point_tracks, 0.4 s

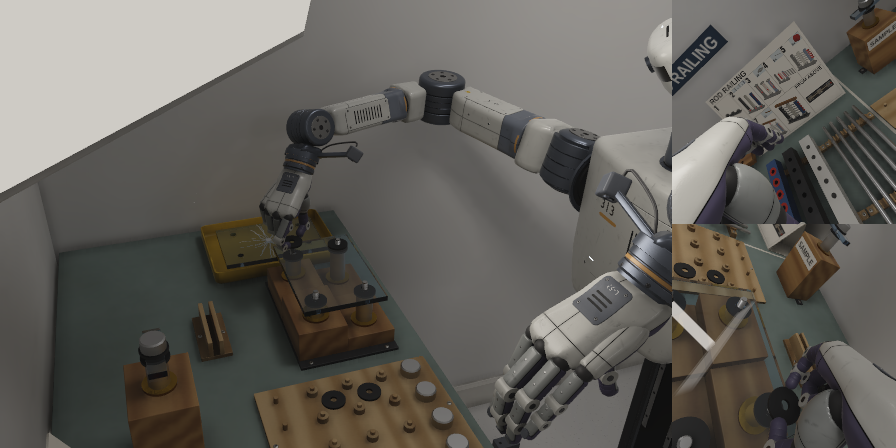R -82 38 1277, 0 86 50, -45 45 -77, 20, tips 17 22 107, 17 70 108, 6 44 66, -10 41 60, -21 40 54. L 207 164 638, 0 87 50, 96 -14 26, 96, tips 15 12 123, 21 -106 124, 4 -106 125, -13 -107 122, -28 -104 102. Base. Camera 1596, 0 -87 -50
0: (289.7, 186.6, 1.217)
1: (296.8, 238.4, 1.292)
2: (286.3, 248.3, 1.262)
3: (0.017, 0.022, 0.107)
4: (0.017, 0.070, 0.108)
5: (0.006, 0.044, 0.066)
6: (-0.010, 0.041, 0.060)
7: (-0.021, 0.040, 0.054)
10: (578.4, 293.4, 0.577)
11: (607.2, 384.3, 0.653)
12: (499.8, 410.3, 0.623)
13: (0.015, 0.012, 0.123)
14: (0.021, -0.106, 0.124)
15: (0.004, -0.106, 0.125)
16: (-0.013, -0.107, 0.122)
17: (-0.028, -0.104, 0.102)
base: (0.000, 0.000, 0.000)

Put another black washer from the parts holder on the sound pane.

0: (290.3, 192.7, 1.220)
1: (297.0, 244.4, 1.295)
2: (287.4, 253.7, 1.266)
3: (0.016, 0.023, 0.106)
4: (0.017, 0.066, 0.107)
10: (578.3, 293.6, 0.577)
11: (607.1, 384.4, 0.652)
12: (499.7, 410.4, 0.623)
